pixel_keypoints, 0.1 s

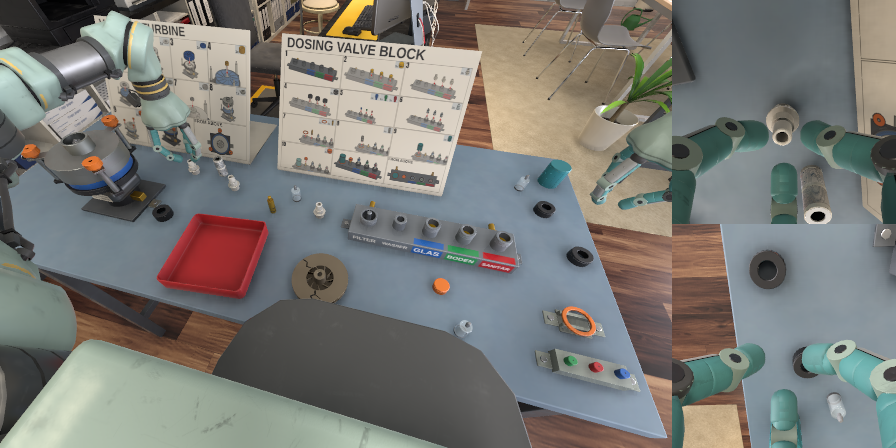R 488 -51 484, 0 61 79, -69 -57 44, 28, tips 0 -22 146, 19 11 146, -19 11 146. L -365 -172 671, 0 62 79, -7 -79 61, 25, tips 0 21 147, 17 -10 147, -18 -10 147. Base. Head 14 52. Camera 486, 0 -61 -79

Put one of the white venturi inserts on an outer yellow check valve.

R840368500787465503759446498i500500500m500500500 L331338525357394525351414519t500500500i501500500m500500500
